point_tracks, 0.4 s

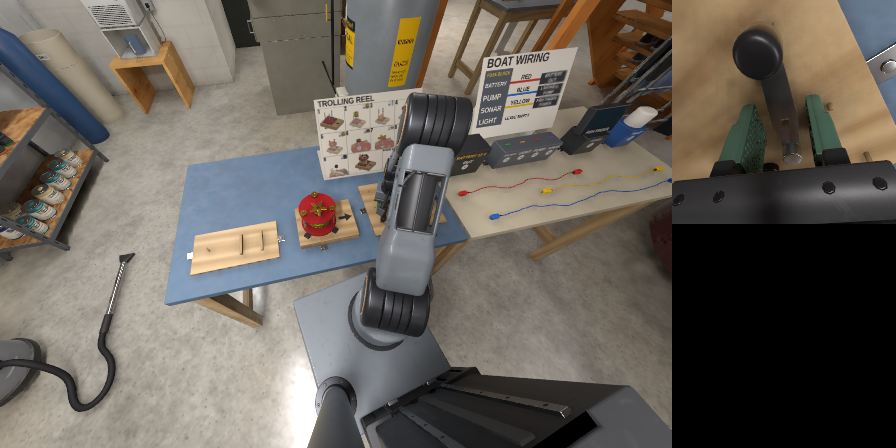R 189 -67 859, 0 54 84, -97 -22 13, 38. Base. Head -22 58. Camera 1536, 0 -53 -85
0: (391.1, 184.2, 0.758)
1: (392.0, 207.2, 0.855)
2: (376.9, 204.0, 0.863)
base: (0.000, 0.000, 0.000)
head: (-0.383, 1.013)

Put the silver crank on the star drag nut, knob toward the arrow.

0: (391.1, 184.3, 0.758)
1: (387.0, 206.2, 0.858)
2: (381.7, 205.1, 0.861)
